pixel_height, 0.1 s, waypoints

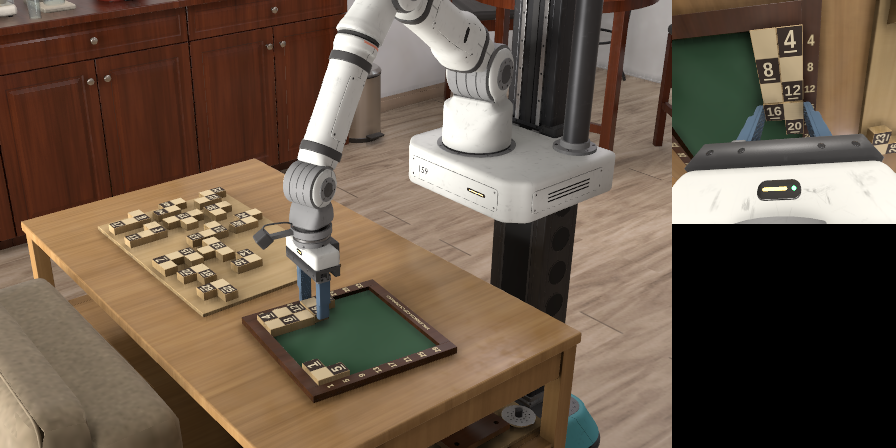R -51 805 1371, 0 100 0, -49 0 87, 54. Base. Camera 835, -1 43 90, 100 2 0

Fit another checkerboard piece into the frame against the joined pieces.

R313303029500499500491 B501500500
